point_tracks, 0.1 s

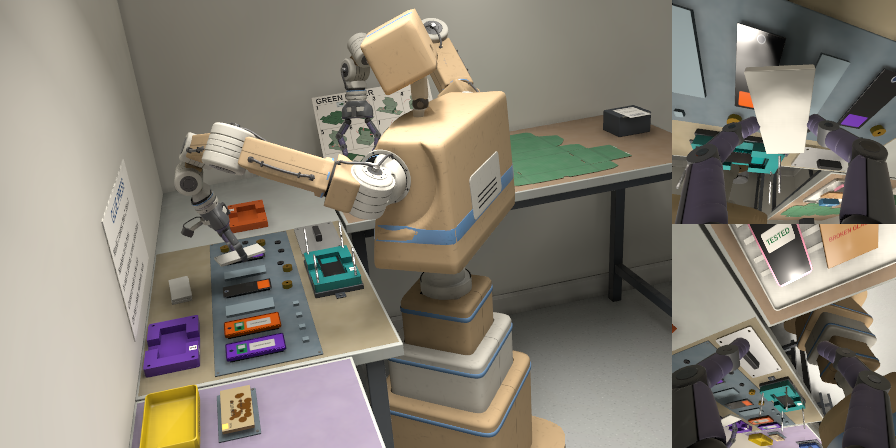R 69 -212 2089, 6 98 17, 95 0 -30, 68, tips 0 -43 146, 0 42 147. L -242 70 1766, 42 75 51, -47 -30 83, 45, tips 0 31 146, 0 -31 147. Base. Camera 810, -12 -91 -39
0: (356.3, 109.3, 2.069)
1: (344.1, 151.1, 2.102)
2: (373.0, 150.1, 2.076)
3: (0.000, -0.043, 0.146)
4: (0.000, 0.042, 0.147)
10: (213.1, 214.5, 1.705)
11: (232.7, 247.0, 1.793)
12: (242.2, 255.7, 1.739)
13: (0.000, 0.031, 0.146)
14: (0.000, -0.031, 0.147)
base: (0.000, 0.000, 0.000)

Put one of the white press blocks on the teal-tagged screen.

0: (356.5, 109.2, 2.069)
1: (344.2, 151.0, 2.103)
2: (373.3, 150.0, 2.076)
10: (232.7, 204.8, 1.716)
11: (258.0, 240.3, 1.783)
12: (257.2, 248.8, 1.737)
13: (0.000, 0.023, 0.144)
14: (0.000, -0.021, 0.145)
